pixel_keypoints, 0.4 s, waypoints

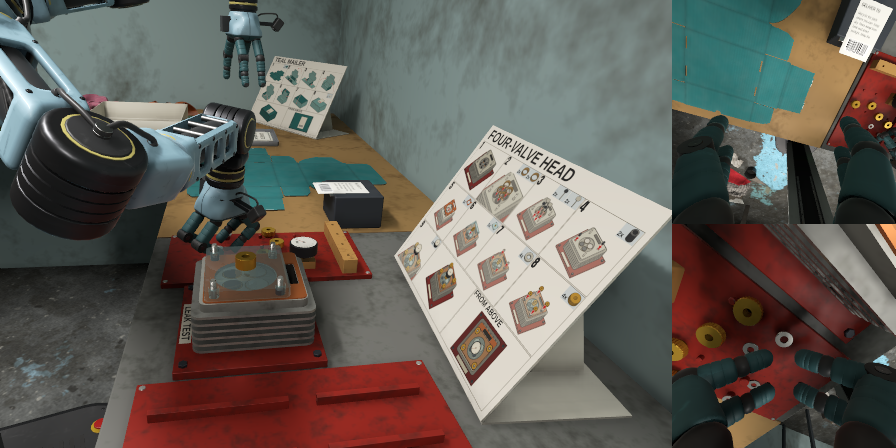R -198 50 816, -17 87 46, -62 26 -74, 18, tips 19 -17 109, 19 17 109, -19 17 109, -19 -16 109. L -205 -327 1068, -7 92 38, 48 37 -80, 112, tips 19 66 131, 19 -66 131, -19 -66 131, -19 66 131. Base. Camera 1213, 7 -92 -38

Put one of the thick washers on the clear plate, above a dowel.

R388470512391558509376568513t500500500i500500500m500500500r500500500 L407192500 B500500500
